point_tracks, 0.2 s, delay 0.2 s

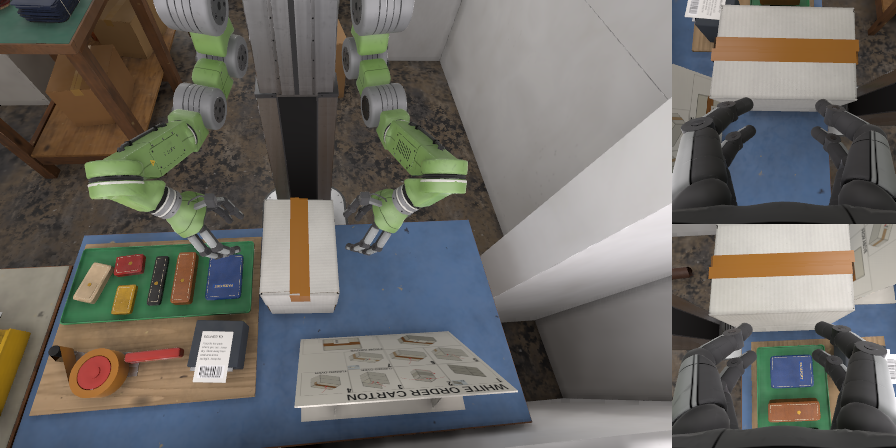R -243 22 719, 51 39 77, 5 88 -48, 69, tips 19 -43 147, 18 43 146, -18 43 147, -18 -43 147. L 45 17 739, -60 41 69, -5 -88 47, 69, tips 18 43 147, 18 -42 146, -18 -43 147, -18 42 147. Base. Camera 1713, 5 -47 -88
0: (184.4, 211.2, 0.627)
1: (232.2, 215.9, 0.740)
2: (228.0, 250.3, 0.698)
3: (0.019, -0.043, 0.147)
4: (0.018, 0.043, 0.146)
5: (-0.018, 0.043, 0.147)
6: (-0.018, -0.043, 0.147)
10: (390.4, 207.7, 0.656)
11: (352.6, 213.8, 0.760)
12: (355.7, 247.0, 0.718)
13: (0.018, 0.043, 0.147)
14: (0.018, -0.042, 0.146)
15: (-0.018, -0.043, 0.147)
16: (-0.018, 0.042, 0.147)
base: (0.000, 0.000, 0.000)

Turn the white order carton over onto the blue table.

0: (210.4, 223.8, 0.670)
1: (243.5, 228.3, 0.793)
2: (240.6, 261.2, 0.751)
4: (0.018, 0.043, 0.147)
10: (375.4, 219.4, 0.697)
11: (349.7, 225.7, 0.813)
12: (352.6, 257.3, 0.771)
13: (0.019, 0.043, 0.147)
14: (0.018, -0.043, 0.147)
16: (-0.018, 0.043, 0.147)
